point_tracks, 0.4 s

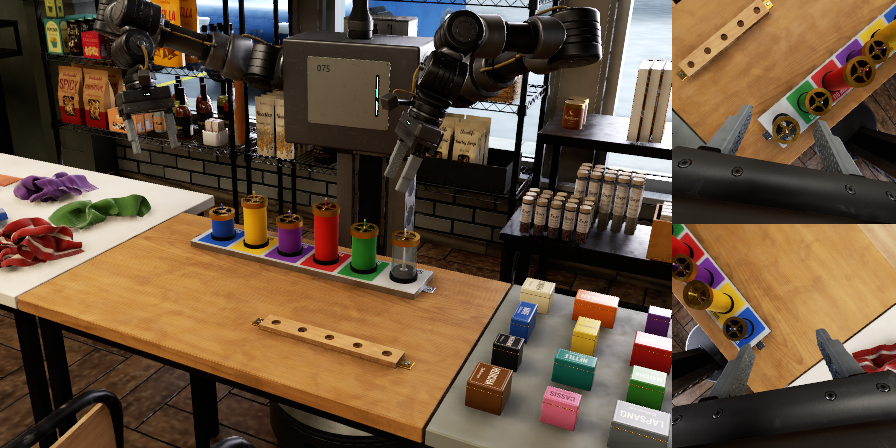R -389 -169 1509, 21 97 8, -81 22 -54, 73. L 116 -86 1328, -38 88 30, -18 -38 91, 73. Base. Camera 669, 1 -92 -38
0: (141.4, 89.5, 1.500)
1: (174.7, 141.1, 1.534)
2: (133.5, 148.0, 1.484)
10: (422.1, 119.2, 1.293)
11: (389.8, 169.9, 1.370)
12: (402.5, 185.7, 1.286)
base: (0.000, 0.000, 0.000)

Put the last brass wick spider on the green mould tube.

0: (141.4, 89.5, 1.500)
1: (174.6, 141.2, 1.534)
2: (133.4, 148.0, 1.483)
10: (423.3, 117.6, 1.288)
11: (390.8, 168.6, 1.365)
12: (403.8, 184.3, 1.281)
